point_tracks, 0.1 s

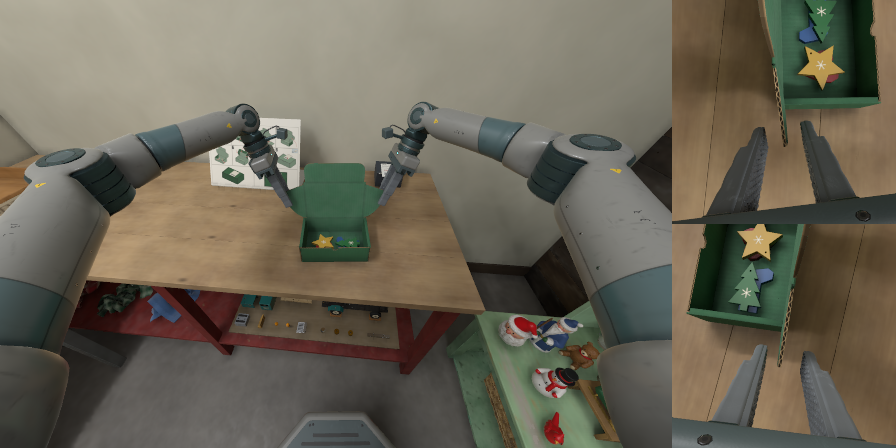R 150 -84 745, -34 76 55, -2 -59 81, 35. L -156 -78 736, 34 73 59, 12 58 -80, 35. Base. Head 0 43. Camera 592, 0 -73 -69
0: (398.1, 165.0, 0.679)
1: (381.7, 201.9, 0.723)
2: (378.7, 193.6, 0.767)
10: (268.9, 167.2, 0.666)
11: (287.2, 203.7, 0.714)
12: (288.1, 195.2, 0.759)
base: (0.000, 0.000, 0.000)
head: (-0.006, 0.751)

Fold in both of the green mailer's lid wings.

0: (398.0, 165.0, 0.679)
1: (381.7, 201.9, 0.723)
2: (378.7, 193.6, 0.767)
10: (268.4, 167.5, 0.665)
11: (286.8, 204.0, 0.713)
12: (287.7, 195.6, 0.757)
